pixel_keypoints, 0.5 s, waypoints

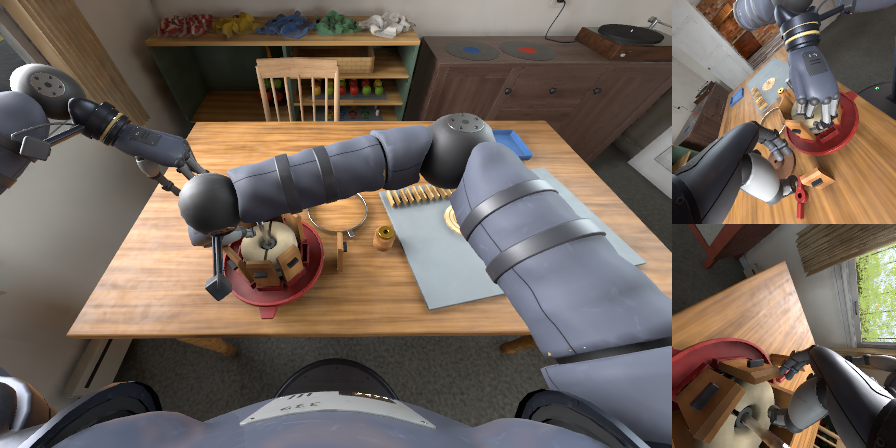R -205 25 500, 21 10 97, -97 13 20, 46, tips 15 16 124, 24 77 125, 7 77 125, -10 40 66, -21 39 59. L -311 -71 505, 3 60 80, -100 6 -1, 30, tips 15 -24 124, 24 -69 125, 6 -69 125, -10 -40 66, -21 -39 59. Base. Camera 567, 0 -60 -80

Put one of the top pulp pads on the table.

R358514517416516514388522513t500499500r500500500l500500500 L315373499342449500362447500t500500500i500501500m500500500r500500500l500500500 B500500500
